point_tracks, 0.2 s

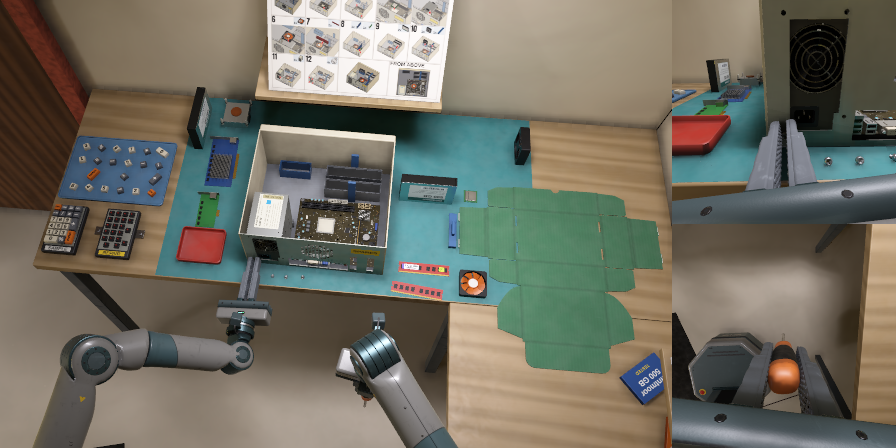R 68 342 1324, 0 45 89, 96 26 -13, 29. L -214 102 1658, 11 -85 52, 98 2 -17, 8. Base. Camera 2401, -1 -45 -89
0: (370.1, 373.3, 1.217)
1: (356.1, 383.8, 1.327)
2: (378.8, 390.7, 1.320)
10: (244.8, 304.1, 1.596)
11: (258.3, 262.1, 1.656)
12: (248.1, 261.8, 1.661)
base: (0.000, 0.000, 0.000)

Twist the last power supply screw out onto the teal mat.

0: (370.0, 373.3, 1.216)
1: (358.1, 384.4, 1.326)
2: (376.7, 390.0, 1.320)
10: (243.4, 304.5, 1.598)
11: (254.8, 261.8, 1.655)
12: (248.9, 263.1, 1.665)
